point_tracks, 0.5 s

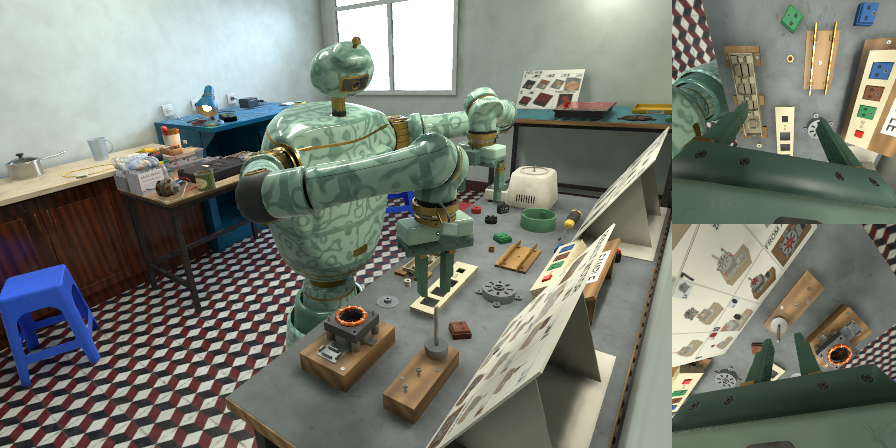R 163 103 702, 7 92 38, -97 16 -19, 30. L 369 -87 1089, 9 92 39, 60 27 -76, 96. Base. Camera 581, -8 -92 -39
0: (433.9, 218.0, 0.656)
1: (446.6, 282.2, 0.707)
2: (419.0, 287.7, 0.697)
10: (480.2, 143.3, 1.041)
11: (497.9, 194.2, 1.045)
12: (459.6, 184.9, 1.132)
base: (0.000, 0.000, 0.000)

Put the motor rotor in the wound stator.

0: (433.0, 218.3, 0.655)
1: (445.9, 282.4, 0.706)
2: (418.2, 288.1, 0.696)
10: (479.6, 143.3, 1.040)
11: (497.5, 194.2, 1.044)
12: (459.1, 184.9, 1.132)
base: (0.007, 0.045, -0.030)
